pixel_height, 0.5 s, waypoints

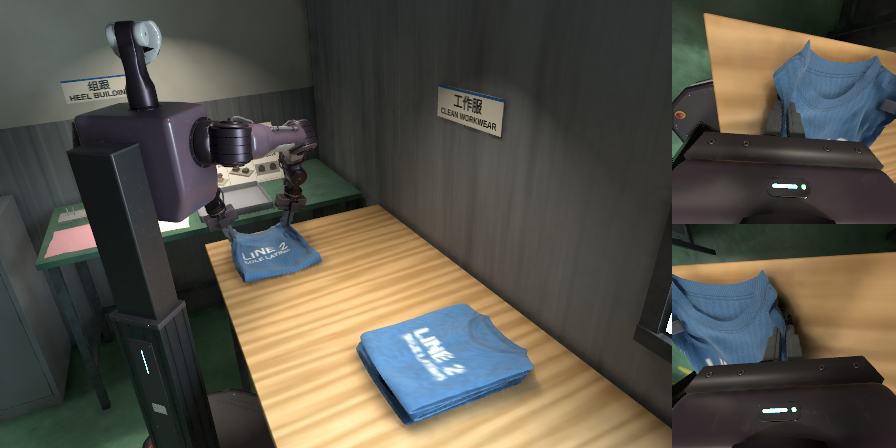R -244 791 1638, -29 96 -3, 86 27 44, 6. L -439 789 1549, 21 96 21, 88 -27 39, 7. Base. Camera 842, -3 44 90, 100 6 0

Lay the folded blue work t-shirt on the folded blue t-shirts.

R285218078508499505498 L230231079507500503497 B500500500
